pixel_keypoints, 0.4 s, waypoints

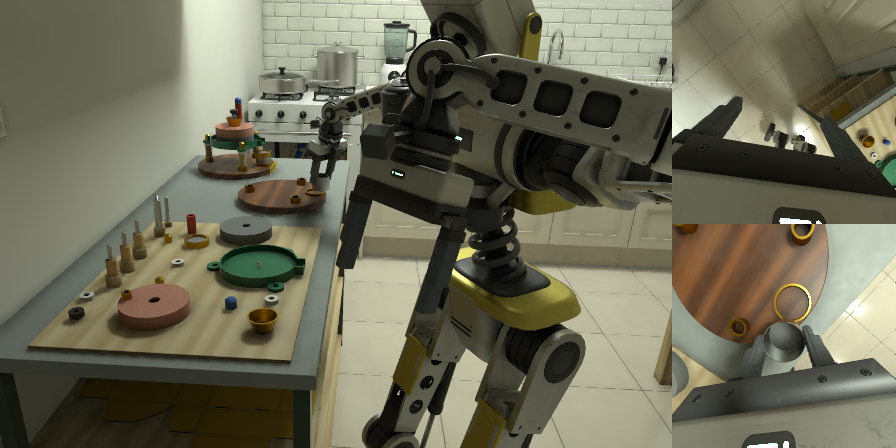R -44 -135 1657, -21 83 51, 68 -25 69, 51. L 50 55 579, -26 95 17, -62 -30 72, 110. Base. Camera 575, 2 -93 -37

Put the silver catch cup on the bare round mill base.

R493376512477433517493428510 L580409500 B500500500
